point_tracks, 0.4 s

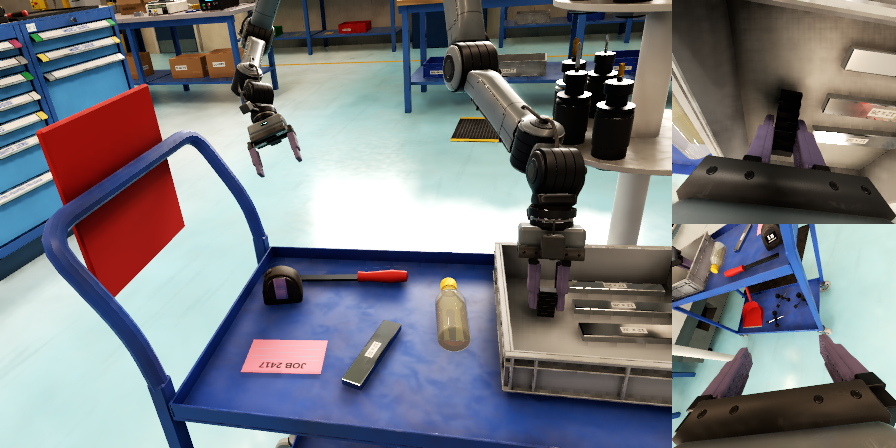R -144 -152 1292, 30 90 -31, -92 36 15, 94. L 338 123 824, 0 99 17, 96 4 -28, 29. Base. Camera 1223, -10 -88 -46
0: (265.5, 122.9, 1.329)
1: (298.4, 154.1, 1.283)
2: (257.6, 171.2, 1.300)
10: (550.0, 226.1, 0.804)
11: (561.6, 300.8, 0.817)
12: (528.9, 298.2, 0.831)
base: (0.000, 0.000, 0.000)

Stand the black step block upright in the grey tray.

0: (265.6, 122.9, 1.329)
1: (298.5, 154.1, 1.283)
2: (257.6, 171.3, 1.300)
10: (549.8, 233.9, 0.809)
11: (558.3, 307.7, 0.824)
12: (532.3, 305.6, 0.835)
